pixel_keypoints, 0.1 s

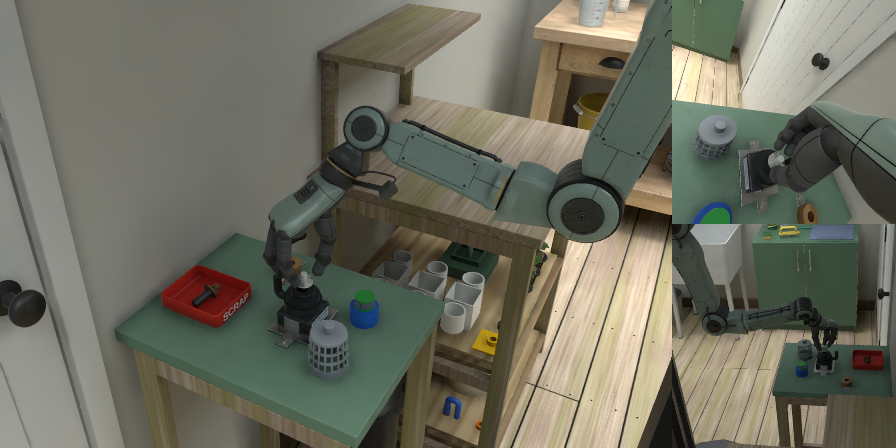R -55 79 1106, -1 84 54, -92 20 -33, 26, tips 19 30 149, 32 75 151, 8 76 150, -14 51 68. Camera 772, 1 -85 -53

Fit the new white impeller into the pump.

R474468495491551501458567490t500492500i499513499m500510500r500499506
